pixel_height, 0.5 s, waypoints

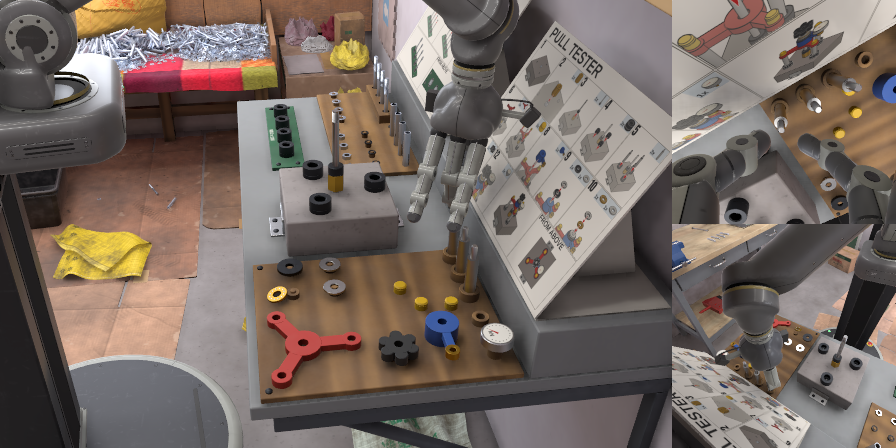R 189 580 982, -3 100 -4, -43 -5 -90, 27, tips 0 -26 176, 30 122 159, 0 24 178, -30 121 161. Camera 716, 0 55 84, 100 0 0

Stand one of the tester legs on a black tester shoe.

R455215086500500500499t500500500i500503497m500500500r500503497
